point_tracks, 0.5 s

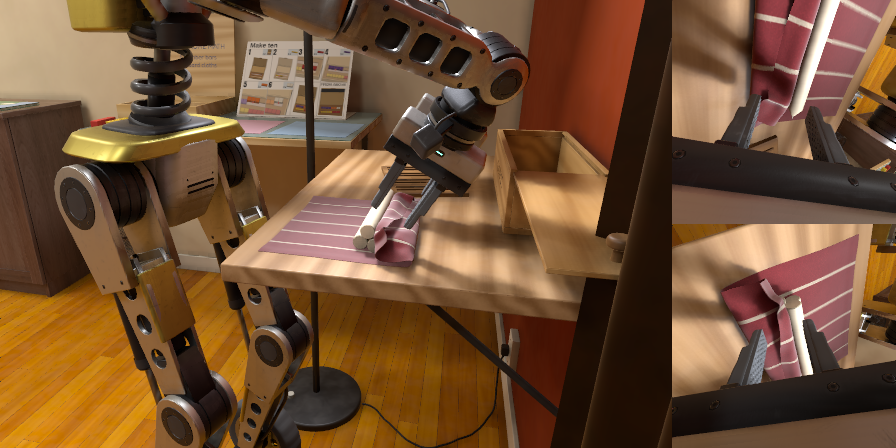R 79 -21 648, -43 70 57, -84 -54 3, 40. L 122 -73 785, -48 77 42, -84 -54 3, 50. Base. Camera 271, -1 -94 -35
0: (445.6, 134.4, 0.579)
1: (414.2, 219.7, 0.647)
2: (375.6, 195.2, 0.648)
10: (455.3, 112.8, 0.735)
11: (393.1, 165.9, 0.786)
12: (429.9, 189.3, 0.784)
base: (0.000, 0.000, 0.000)

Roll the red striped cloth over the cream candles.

0: (445.3, 148.9, 0.584)
1: (414.4, 232.1, 0.652)
2: (376.0, 207.9, 0.654)
10: (454.9, 124.4, 0.741)
11: (393.2, 176.5, 0.792)
12: (429.8, 199.6, 0.790)
